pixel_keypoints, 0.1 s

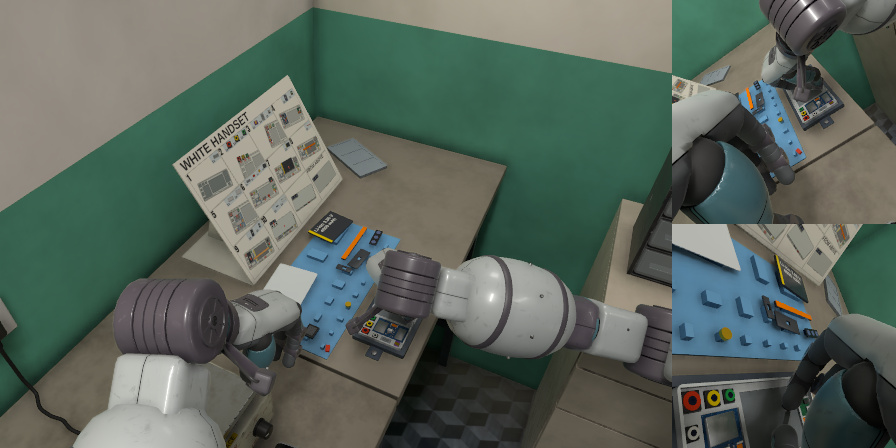R 121 142 1002, 34 57 75, -31 -68 66, 7, tips 24 37 133, 27 75 135, 9 54 81. L -85 197 735, 0 75 66, -45 59 -67, 30, tips 21 -33 153, 30 -83 155, 6 -83 154. Base. Camera 786, 0 -75 -66

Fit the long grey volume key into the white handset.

R546564500566619503562607498t501503499i501497499m500500500 L430629501t500500500i500500500m500500500 B500500500
